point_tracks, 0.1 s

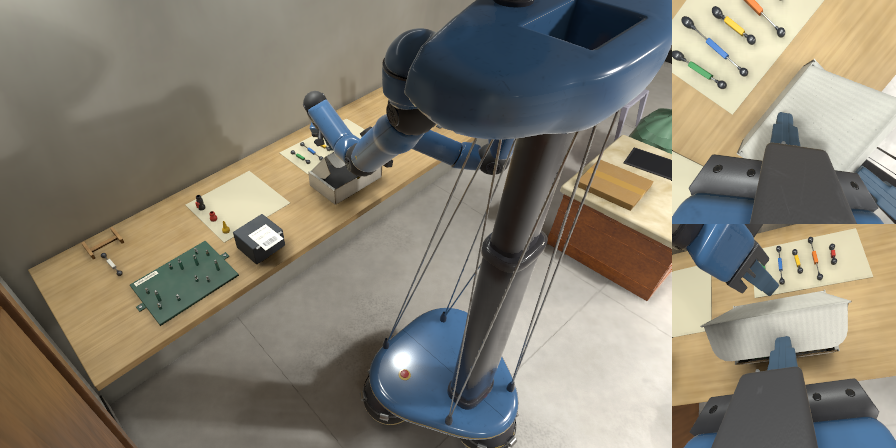R 80 -247 1678, -40 20 89, 75 -49 45, 0. L -12 -282 1763, 25 48 84, 93 13 -35, 0. Base. Camera 2049, -4 -71 -70
0: (375.0, 138.3, 1.571)
1: (356.3, 152.0, 1.674)
2: (360.5, 149.5, 1.683)
10: (322.7, 122.8, 1.662)
11: (334.4, 144.8, 1.759)
12: (329.2, 144.4, 1.766)
base: (0.000, 0.000, 0.000)

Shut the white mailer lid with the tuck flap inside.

0: (374.9, 138.4, 1.572)
1: (356.2, 152.0, 1.675)
2: (360.4, 149.6, 1.684)
10: (325.2, 123.8, 1.667)
11: (336.7, 145.7, 1.764)
12: (331.6, 145.3, 1.771)
